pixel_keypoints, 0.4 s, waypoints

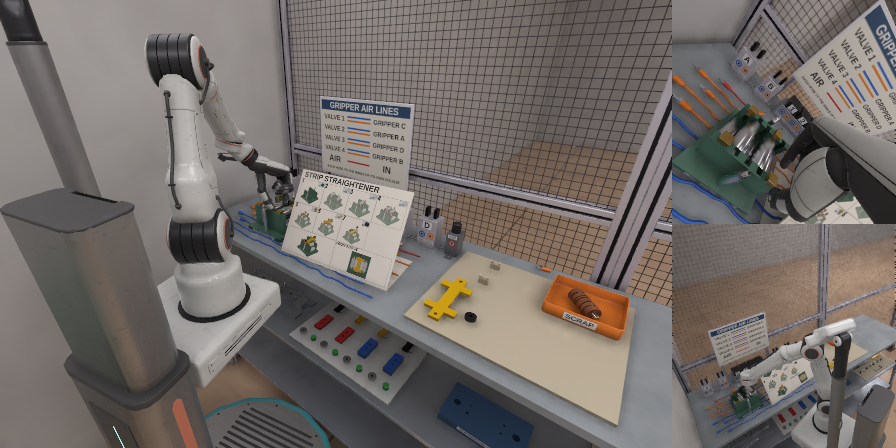R -214 -77 1262, 20 94 29, 67 -35 66, 21, tips 21 37 177, 21 96 178, 9 62 105, -14 57 94, -30 55 84. Base. Camera 640, -2 -89 -45

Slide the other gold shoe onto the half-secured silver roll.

R435428509440477511445473506t500500500i500499500m500500500r500500499l500500500 B500500500
